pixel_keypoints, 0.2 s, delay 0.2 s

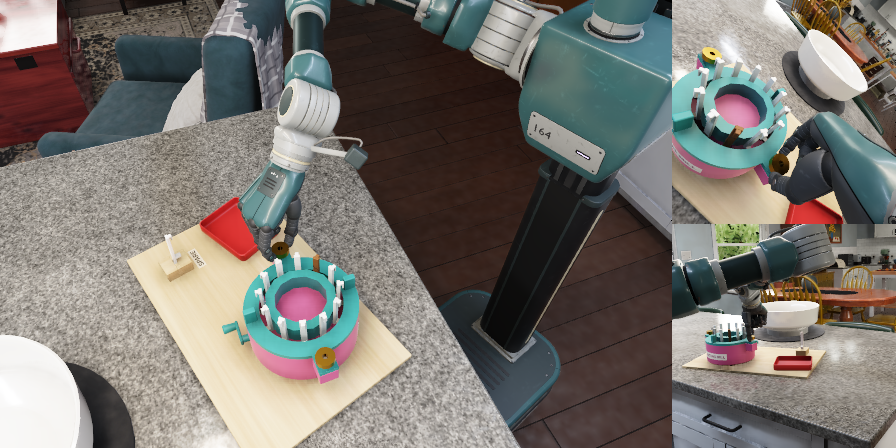R -89 37 787, 2 69 72, -62 57 -54, 11, tips 16 29 124, 15 66 125, 7 44 66, -10 41 58, -21 40 53. Base. Camera 721, -1 -66 -75

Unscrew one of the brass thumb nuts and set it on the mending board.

R434450499446526496440540501t499509497i501490497m500501499r499502499l500501499 B500500500
